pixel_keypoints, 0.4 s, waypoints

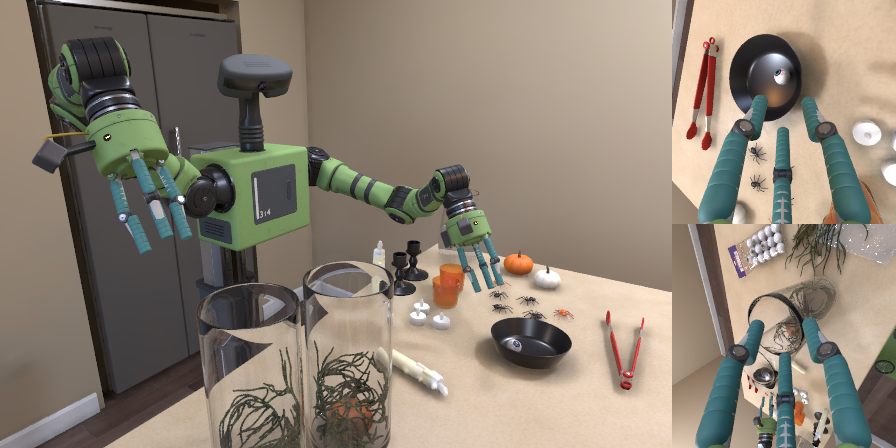R -206 12 559, 40 91 -9, -91 41 10, 44. L 310 120 952, 27 93 -25, -96 24 -17, 39. Camera 531, -2 -95 -30

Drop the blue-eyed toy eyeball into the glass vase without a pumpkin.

R307406454366536459320563477 L640528478649618484675605486
